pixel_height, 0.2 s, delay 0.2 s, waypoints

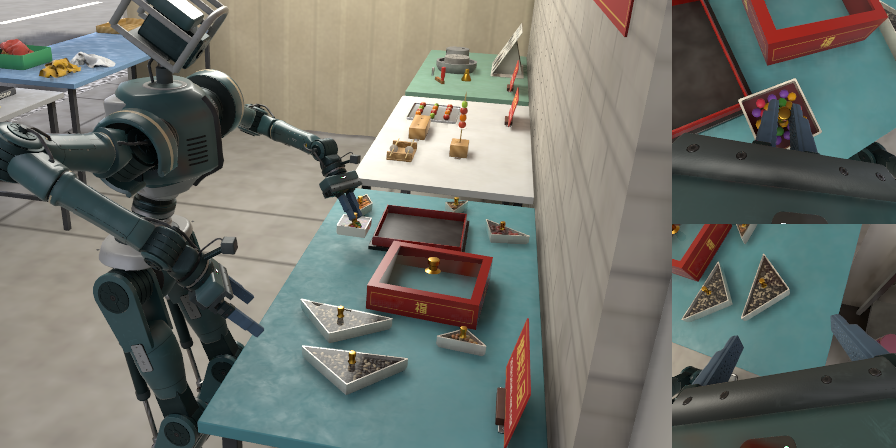R -136 696 1149, 69 70 18, 25 -1 -97, 110. L 78 791 1846, 44 74 -52, -76 -1 -65, 15. Base. Camera 903, 1 41 91, 100 -3 0

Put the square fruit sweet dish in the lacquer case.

R250311208500500500500 L378207127500465500485 B499500500
